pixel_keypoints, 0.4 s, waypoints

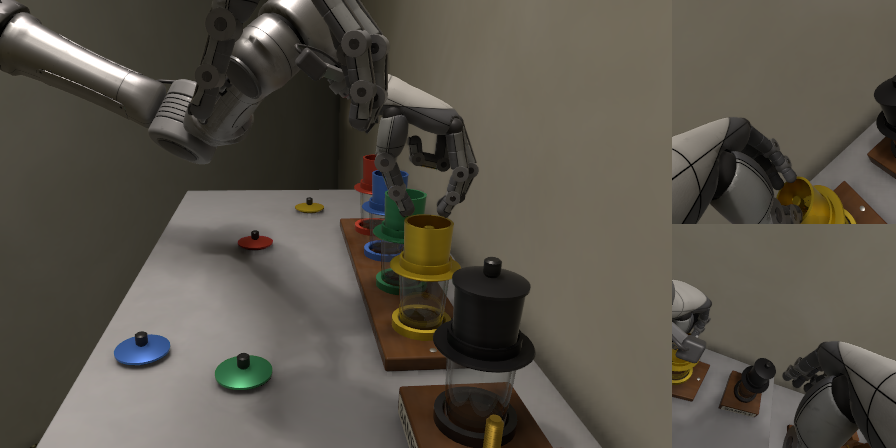R -39 -87 404, -2 95 33, 97 9 -20, 104, tips 9 -10 133, 25 112 135, 7 113 135, -11 113 131. L 100 -24 609, 10 94 32, -99 7 9, 24, tips 15 -30 134, 26 -69 135, 7 -71 135, -11 -44 65. Camera 344, 2 -95 -32

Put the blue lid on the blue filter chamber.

R445097500t500500500 L510296483498466487542464475t500499500i500498500m500499500r500501506
